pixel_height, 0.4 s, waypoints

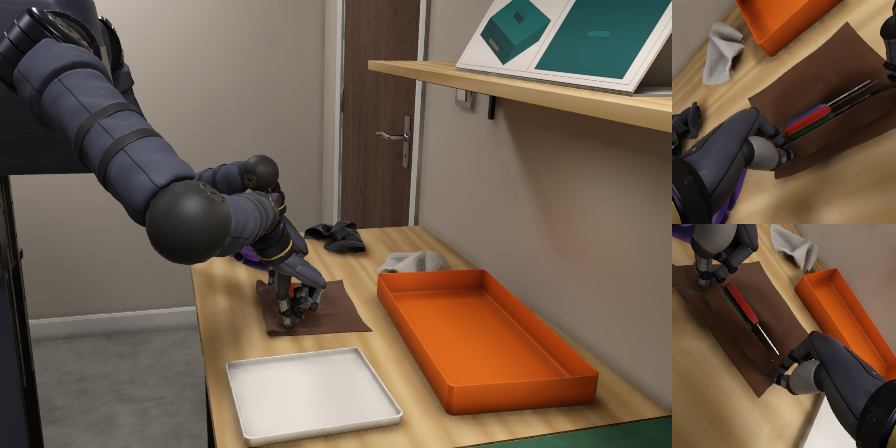R -66 492 1064, -11 99 -8, 83 14 55, 0, tips 15 38 126, 18 53 126, 6 44 63, -10 42 56, -22 41 51. L -110 491 1244, -34 94 -10, -90 -35 -24, 0, tips 14 -39 125, 16 -53 126, 6 -45 63, -10 -42 56, -22 -42 51. Base. Camera 520, 1 28 96, 100 -2 0

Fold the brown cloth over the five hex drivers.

R286311042496500507500t501514496i501488496m500501499r500502499l500500500 L272273042500507503500t501487496i502512495m500500501r500499500l501501500 B500500500
